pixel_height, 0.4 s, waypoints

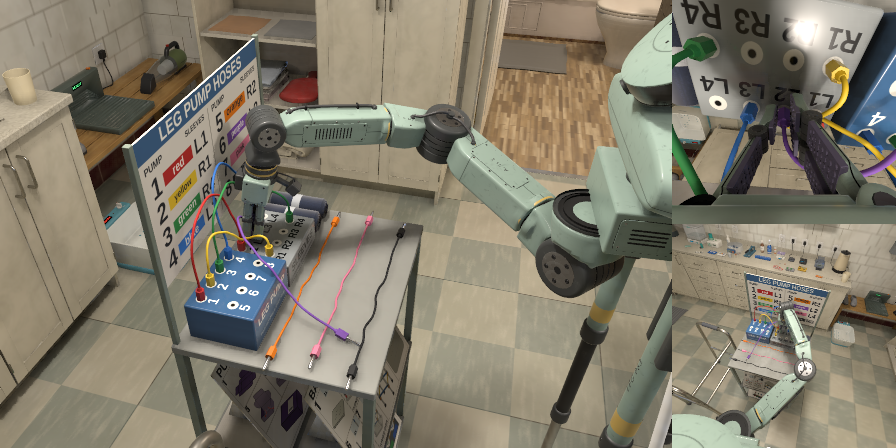R -182 767 1000, -18 98 3, -13 1 -99, 14. Camera 858, 0 60 80, 100 1 0

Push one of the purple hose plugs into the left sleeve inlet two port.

R252227090500500499515
